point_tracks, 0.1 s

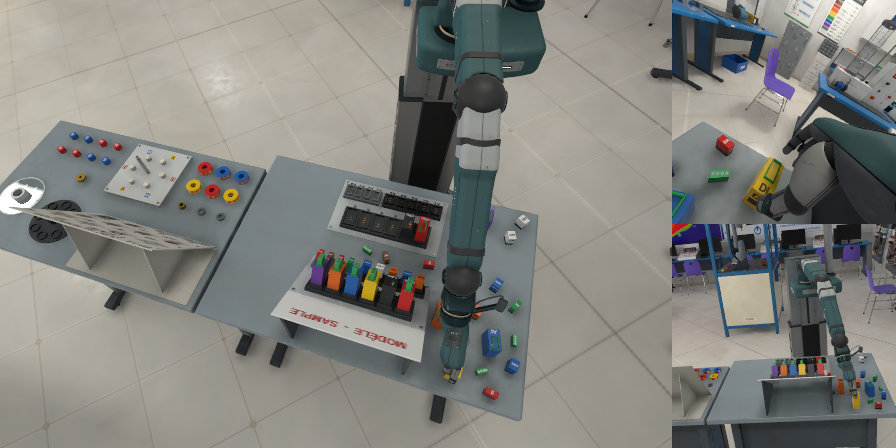R 282 323 913, 26 57 78, -39 80 -46, 45, tips 15 6 124, 15 88 125, 6 44 74. Base. Camera 1044, -5 -51 -86
0: (455.0, 344.5, 0.819)
1: (459.2, 348.3, 0.928)
2: (452.3, 374.9, 0.898)
3: (0.015, 0.006, 0.124)
4: (0.015, 0.088, 0.125)
5: (0.006, 0.044, 0.074)
base: (0.000, 0.000, 0.000)

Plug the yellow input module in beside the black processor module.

0: (454.7, 344.3, 0.821)
1: (459.0, 348.4, 0.929)
2: (452.1, 374.9, 0.899)
4: (0.015, 0.087, 0.125)
